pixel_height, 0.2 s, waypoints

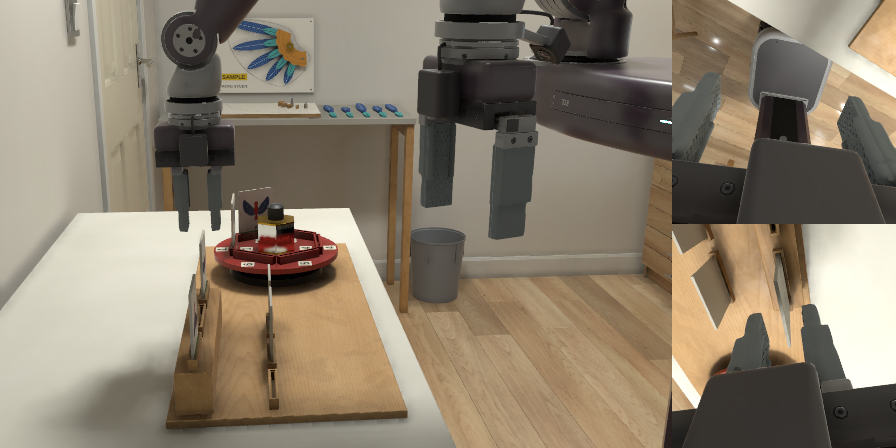R -170 275 953, 1 100 0, -99 1 -11, 28. L 114 170 635, 0 100 0, -41 0 91, 94. Base. Camera 444, 0 28 96, 100 -1 0

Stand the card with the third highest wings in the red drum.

R200225159499500501496 L468206273 B500500500
